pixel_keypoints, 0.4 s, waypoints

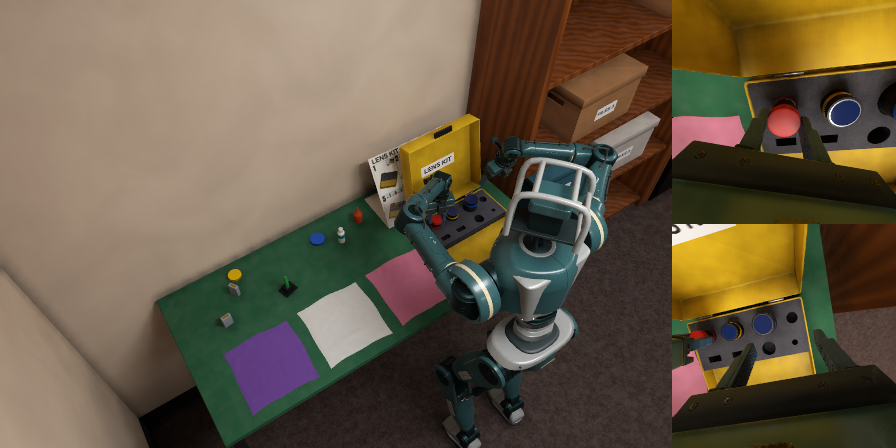R 587 -175 2125, -9 42 90, 85 -44 29, 80. L 389 -20 2174, 5 65 76, 98 -19 10, 42. Base. Camera 1764, -7 -64 -77

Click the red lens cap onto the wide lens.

R665405500643438500663421500 L601460501605489501593493502 B500500500
